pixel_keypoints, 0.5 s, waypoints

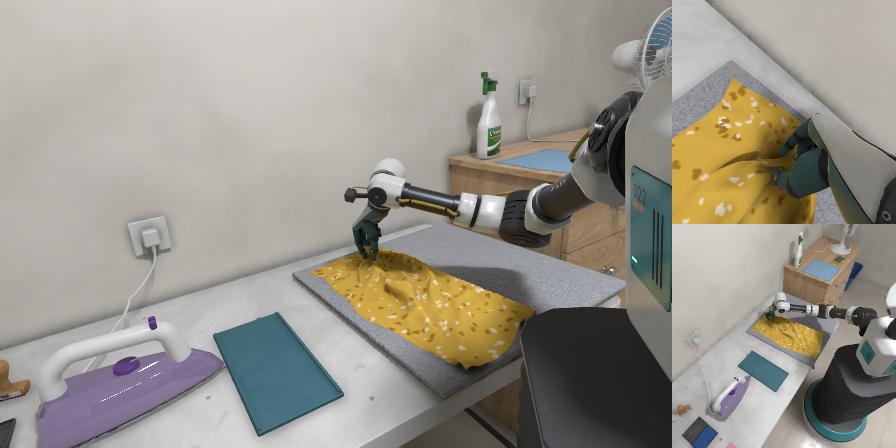R 86 81 1056, 16 98 12, -52 -2 85, 8, tips 15 31 124, 16 65 125, 6 43 74, -10 40 66, -22 39 59. Camera 491, -9 -94 -33

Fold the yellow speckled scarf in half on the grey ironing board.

R525478500534546504530545497t500504500i500497500m501500500r500500500l500500500
